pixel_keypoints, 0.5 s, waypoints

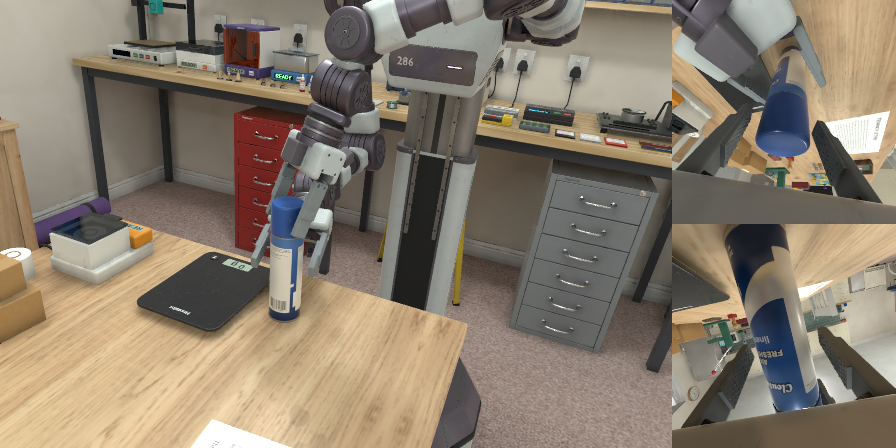R -87 67 821, -20 61 -77, 98 15 -13, 86. L -81 -5 799, -39 90 20, 53 40 -75, 80. Camera 1273, 8 -90 -42

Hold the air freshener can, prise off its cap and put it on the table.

R465494498428555495466565502 L477392500463514499435478499
